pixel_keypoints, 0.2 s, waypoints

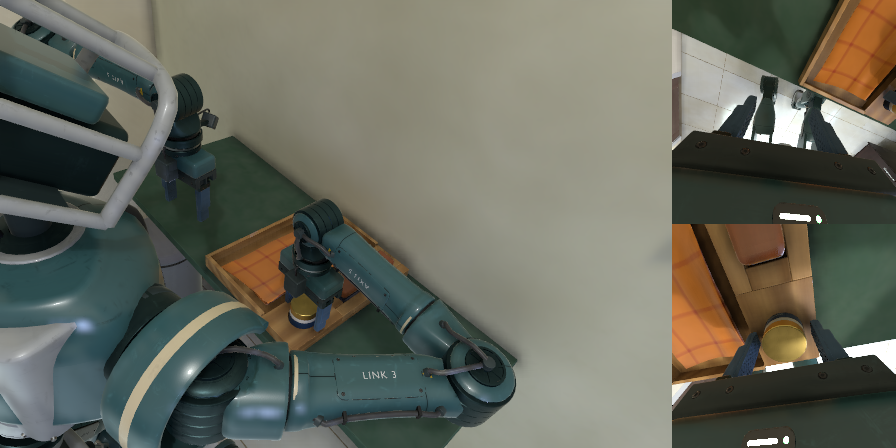R -56 154 820, -14 74 65, 69 55 -48, 70. L -272 -37 831, -14 75 65, 82 46 -35, 72. Base. Camera 701, 15 -75 -65

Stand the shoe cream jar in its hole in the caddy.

R476550490 B500500500
